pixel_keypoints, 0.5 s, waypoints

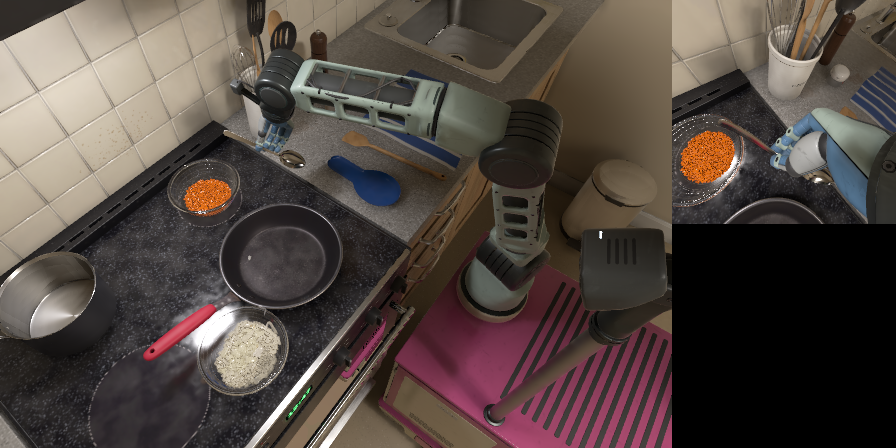R -164 -172 967, -43 73 53, 21 -49 85, 0, tips 13 32 104, 20 42 105, 4 44 105, -10 45 102, -23 41 92. Camera 857, 0 -57 -82

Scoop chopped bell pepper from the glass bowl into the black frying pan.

R431327498395375502400371501t501514495i497490495m500498499r501498499l500501500
